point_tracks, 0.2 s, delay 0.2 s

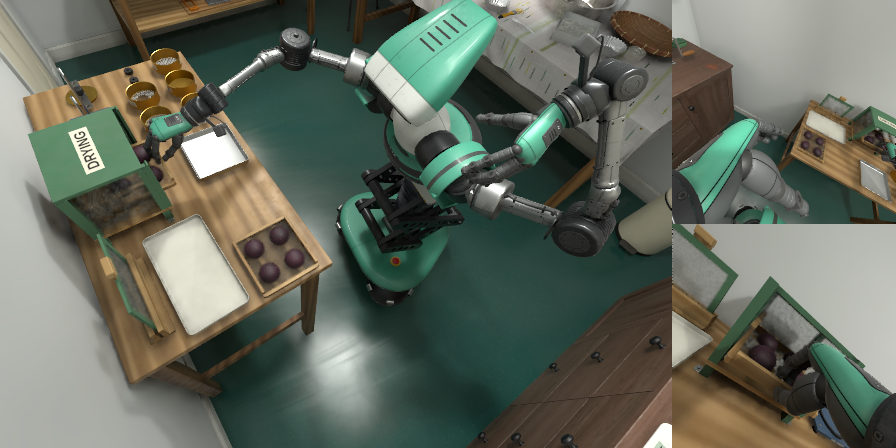R -486 -184 965, -49 63 60, -68 15 -71, 4, tips 16 36 124, 25 55 126, 5 55 126, -10 43 56, -21 39 53. L 258 -147 642, -72 -4 69, 32 -90 28, 96, tips 15 12 123, 21 -106 124, 4 -106 125, -13 -107 122, -28 -104 102. Base. Camera 891, 8 -50 -86
0: (168.6, 121.7, 0.893)
1: (164.3, 156.5, 0.974)
2: (155.3, 156.6, 0.956)
3: (0.016, 0.036, 0.124)
4: (0.025, 0.055, 0.126)
5: (0.005, 0.055, 0.126)
6: (-0.010, 0.043, 0.056)
7: (-0.021, 0.039, 0.053)
10: (549.4, 134.9, 0.559)
11: (481.2, 117.8, 0.659)
12: (468.1, 170.7, 0.626)
13: (0.015, 0.012, 0.123)
14: (0.021, -0.106, 0.124)
15: (0.004, -0.106, 0.125)
16: (-0.013, -0.107, 0.122)
17: (-0.028, -0.104, 0.102)
base: (0.000, 0.000, 0.000)

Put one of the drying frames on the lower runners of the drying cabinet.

0: (166.0, 122.2, 0.890)
1: (160.7, 157.0, 0.969)
2: (153.1, 157.1, 0.954)
3: (0.018, 0.052, 0.118)
4: (0.022, 0.045, 0.122)
5: (0.005, 0.043, 0.120)
6: (-0.010, 0.044, 0.056)
7: (-0.020, 0.039, 0.053)
10: (549.8, 134.6, 0.559)
11: (481.6, 117.6, 0.659)
12: (468.5, 170.5, 0.626)
